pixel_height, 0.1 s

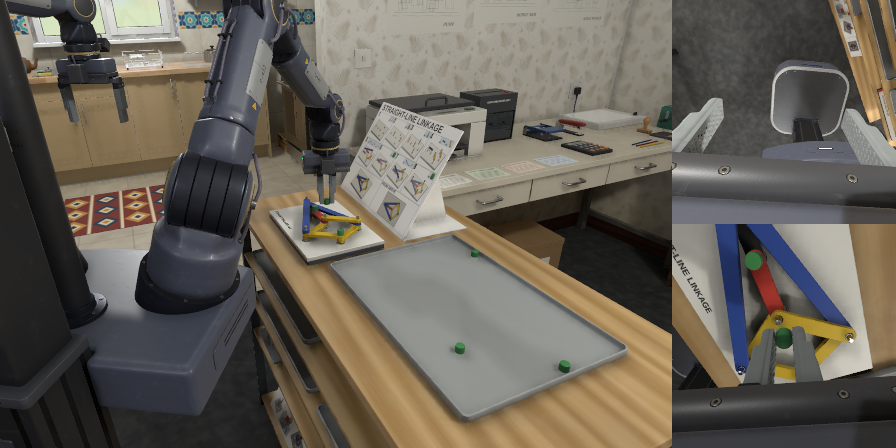R -32 432 1073, 0 100 -1, 99 1 15, 15. L -534 209 1033, 0 100 0, 99 0 -14, 110. Base. Camera 536, -1 42 91, 100 2 0

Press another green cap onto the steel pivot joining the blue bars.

R317190104501500500485 L097115326 B500500500
